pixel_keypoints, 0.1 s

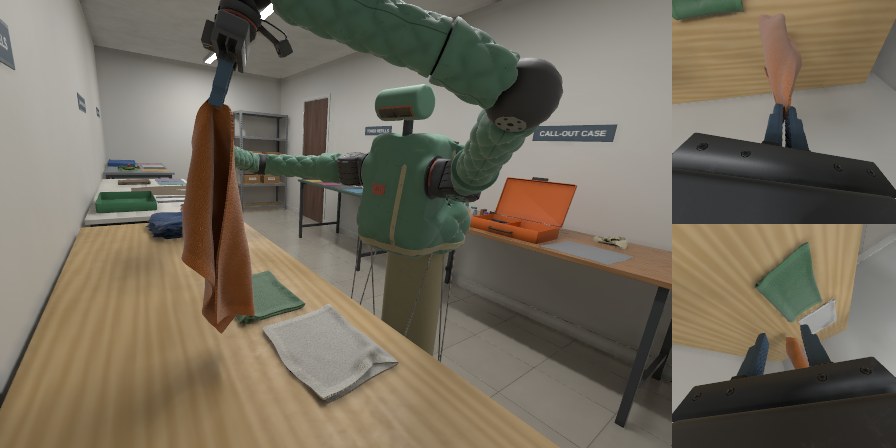R -385 -85 1083, 29 91 -30, 94 -22 25, 45. L -204 -212 537, -30 95 6, 26 14 -96, 6. Base. Camera 1264, 6 -97 -24

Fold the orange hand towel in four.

R382417507379462502398457503 L400218549379312548383319547 B500500500
